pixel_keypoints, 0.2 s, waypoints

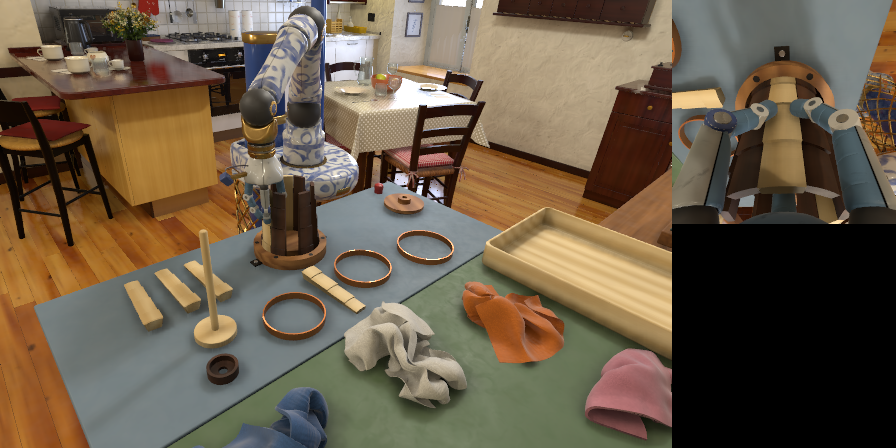R -162 -23 1002, -1 86 51, -15 -50 85, 16, tips 0 -16 147, 15 7 147, -13 7 148. Base. Camera 598, 4 -87 -49

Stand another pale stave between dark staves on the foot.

R430414506432489510431483497t500504498i493502498m517490490 B500500500
